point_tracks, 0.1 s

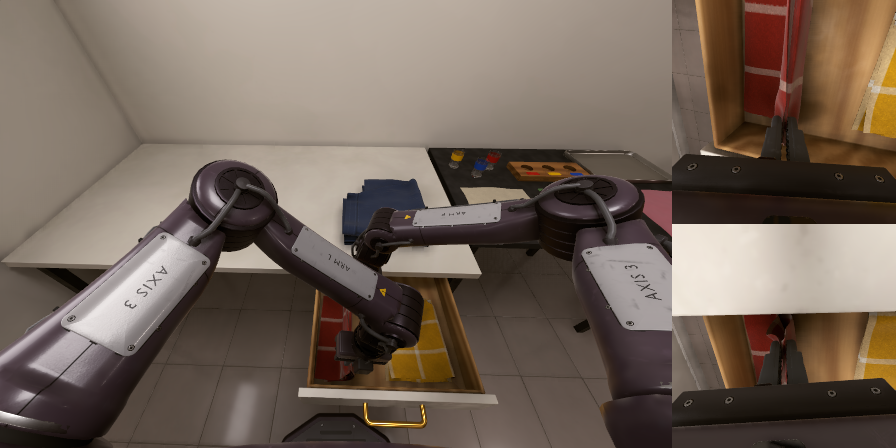R 40 199 698, -22 67 70, 97 17 15, 6. L 34 326 576, -22 67 71, 97 17 14, 5. Base. Head 0 46. Camera 1406, 0 -69 -72
0: (361.2, 269.5, 0.614)
1: (344.4, 291.2, 0.697)
2: (353.0, 292.3, 0.700)
10: (365.0, 343.2, 0.492)
11: (354.4, 359.7, 0.578)
12: (344.3, 358.8, 0.575)
base: (0.000, 0.000, 0.000)
head: (0.001, 0.799)

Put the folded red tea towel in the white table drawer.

0: (363.9, 271.5, 0.621)
1: (347.6, 292.9, 0.704)
2: (356.1, 294.0, 0.707)
10: (368.4, 344.6, 0.498)
11: (358.2, 360.8, 0.584)
12: (348.2, 359.9, 0.581)
head: (0.001, 0.800)
